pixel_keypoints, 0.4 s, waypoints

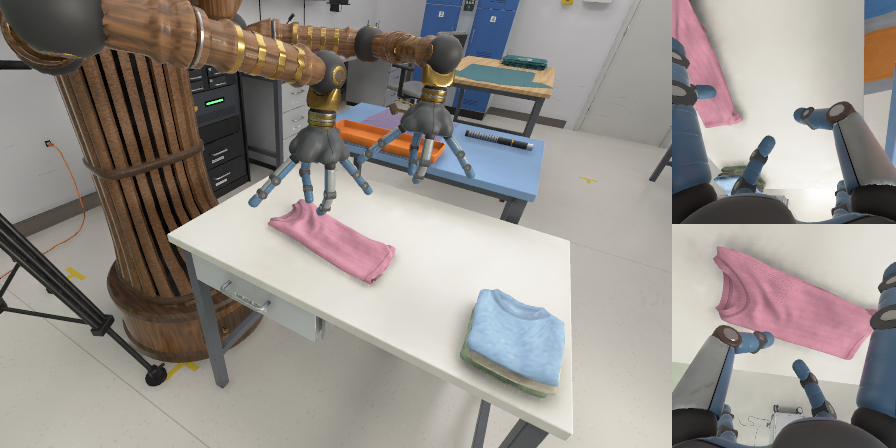R -49 -51 809, -10 88 46, 46 45 -77, 46, tips 0 -33 179, 146 0 158, 0 32 179, -146 0 158. L 207 -134 900, -13 89 44, 2 -44 90, 46, tips 0 33 179, 146 0 158, 0 -33 179, -146 0 158. Base. Camera 1231, 6 -82 -57

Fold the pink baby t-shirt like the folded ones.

R480442481469500488489517510t500501500i500500500m500500500r501500500 L565357521550416527562431529t500500500m500500500r500500500 B500500500
